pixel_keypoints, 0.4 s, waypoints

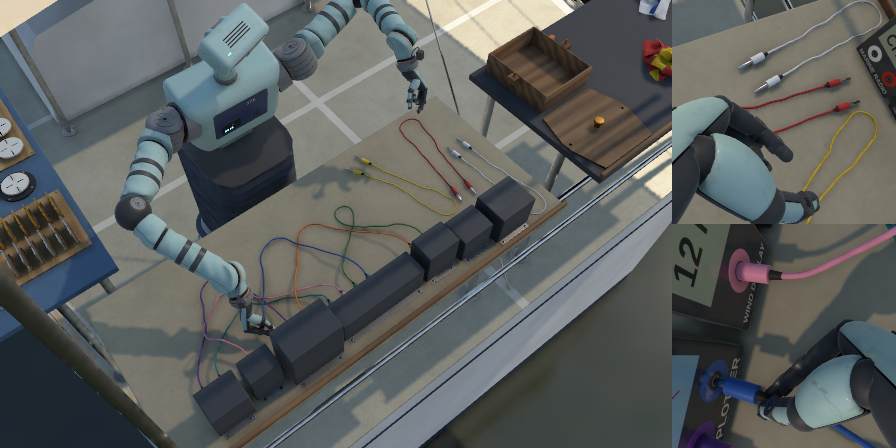R -173 290 1707, 88 43 23, -48 75 46, 0, tips 12 32 105, 14 44 106, 5 37 56. L 235 -347 1887, -18 98 -3, -67 -14 -72, 18, tips 13 -18 104, 13 -61 105, 5 -36 63. Base. Camera 1628, -3 -54 -84

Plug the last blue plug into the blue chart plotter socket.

R397638497439659497436666497t501514495i502488495m500500498 L584267500574323502580327498t500500500i500500500m500500500 B500500500
